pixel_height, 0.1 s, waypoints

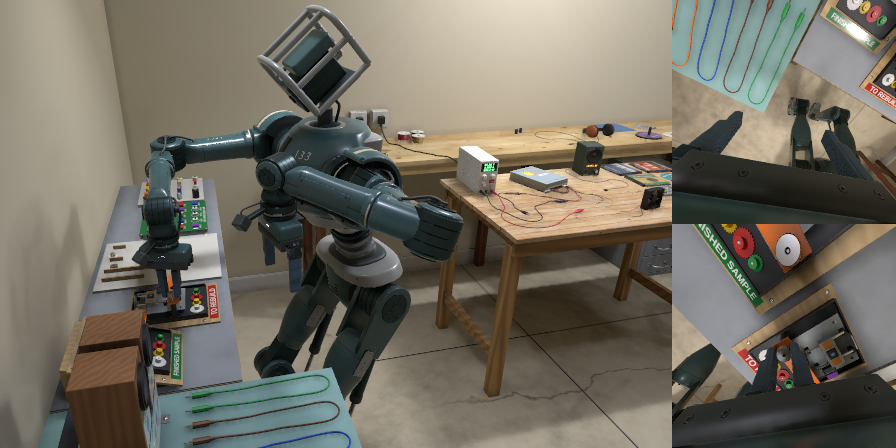R -387 671 1086, 0 100 1, -100 0 10, 19. L -105 523 923, 0 100 0, -49 0 87, 110. Base. Camera 755, 0 41 91, 100 0 0

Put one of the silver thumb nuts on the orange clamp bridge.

R171292082500501500495 L281271233500500500500 B500500500
